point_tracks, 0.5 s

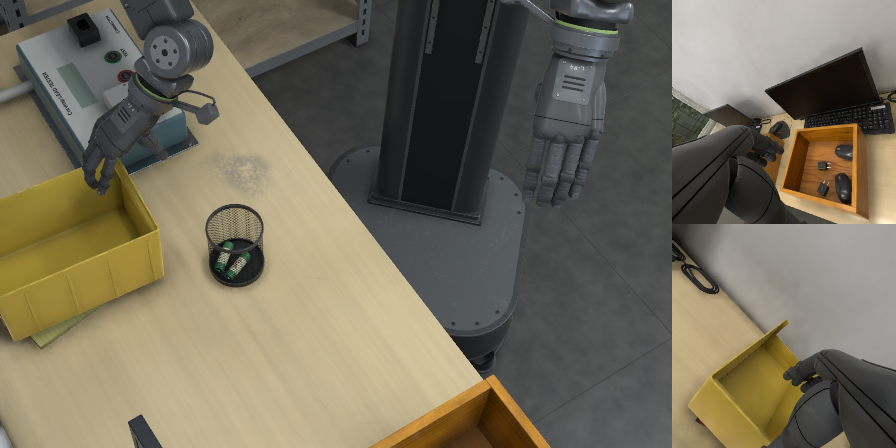R -278 -72 1463, -6 53 84, -81 46 -35, 81, tips 12 -10 103, 18 87 105, 3 89 105, -11 88 102, -23 84 88. L 204 -67 1084, -4 56 82, 22 -80 56, 81, tips 13 10 103, 18 -89 104, 3 -89 105, -11 -90 102, -24 -88 86. Camera 1358, 4 -57 -82
0: (119.6, 114.8, 1.361)
1: (161.8, 153.1, 1.480)
2: (96.4, 186.3, 1.445)
3: (0.012, -0.010, 0.103)
4: (0.018, 0.087, 0.105)
5: (0.003, 0.089, 0.105)
6: (-0.011, 0.088, 0.102)
7: (-0.023, 0.084, 0.088)
10: (563.7, 74.9, 0.985)
11: (543.7, 118.4, 1.113)
12: (532.4, 195.2, 1.056)
13: (0.013, 0.010, 0.103)
14: (0.018, -0.089, 0.104)
15: (0.003, -0.089, 0.105)
16: (-0.011, -0.090, 0.102)
17: (-0.024, -0.088, 0.086)

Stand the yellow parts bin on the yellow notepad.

0: (114.8, 91.3, 1.324)
1: (158.7, 132.1, 1.443)
2: (91.6, 165.9, 1.408)
4: (0.018, 0.089, 0.105)
5: (0.003, 0.090, 0.105)
6: (-0.011, 0.089, 0.103)
7: (-0.024, 0.088, 0.085)
10: (564.0, 75.1, 0.986)
11: (543.8, 118.7, 1.113)
12: (532.6, 195.5, 1.056)
